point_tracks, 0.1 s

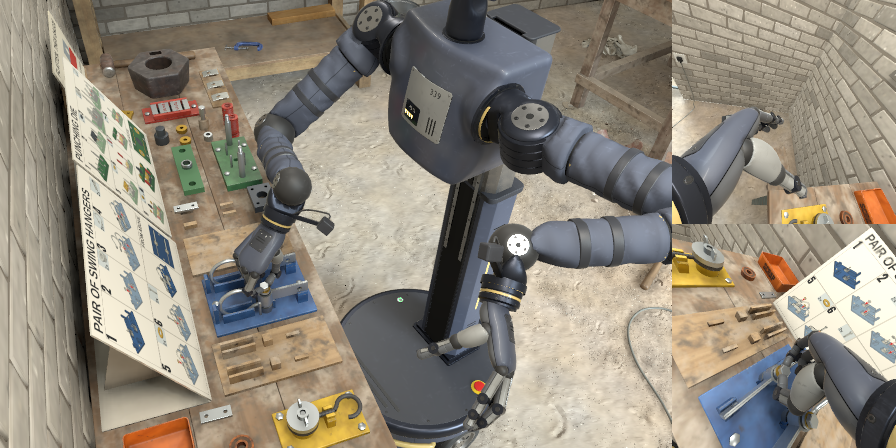R -145 130 1257, -4 72 69, -64 51 -57, 5, tips 18 33 106, 18 60 108, 7 45 63, -10 42 56, -22 42 51. L 158 230 894, -75 64 18, -49 -71 50, 96, tips 15 12 123, 21 -106 124, 4 -106 125, -13 -107 122, -28 -104 102. Base. Camera 1025, 3 -72 -69
0: (259.6, 246.3, 1.174)
1: (266.8, 284.7, 1.264)
2: (257.9, 291.8, 1.250)
3: (0.018, 0.033, 0.106)
4: (0.018, 0.060, 0.108)
5: (0.007, 0.045, 0.063)
6: (-0.010, 0.042, 0.056)
7: (-0.022, 0.042, 0.051)
10: (514.5, 334.2, 0.872)
11: (423.9, 352.2, 0.923)
12: (471.3, 421.3, 0.864)
13: (0.015, 0.012, 0.123)
14: (0.021, -0.106, 0.124)
15: (0.004, -0.106, 0.125)
16: (-0.013, -0.107, 0.122)
17: (-0.028, -0.104, 0.102)
base: (0.000, 0.000, 0.000)

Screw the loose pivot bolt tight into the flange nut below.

0: (259.2, 246.2, 1.175)
1: (266.2, 284.1, 1.266)
2: (257.7, 292.2, 1.250)
3: (0.018, 0.031, 0.106)
4: (0.018, 0.061, 0.108)
5: (0.007, 0.044, 0.064)
7: (-0.021, 0.042, 0.051)
10: (514.3, 333.8, 0.872)
11: (423.7, 351.9, 0.923)
12: (471.1, 420.9, 0.865)
